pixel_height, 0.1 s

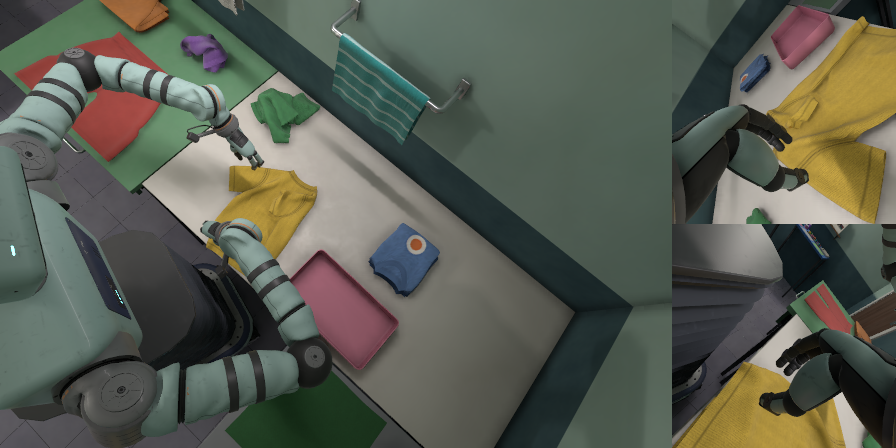R -218 940 253, -1 100 0, -81 0 59, 34, tips 13 16 104, 18 63 105, 3 62 105. L -160 938 481, 0 100 0, -86 0 51, 34, tips 13 -16 105, 18 -63 105, 3 -63 106. Base. Camera 1037, 9 95 31, 100 -10 0

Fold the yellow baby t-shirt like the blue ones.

R214235087500495500499t500499500i500501500m500500500 L243161090500499500501t500500500i500500500m500500500 B500500500
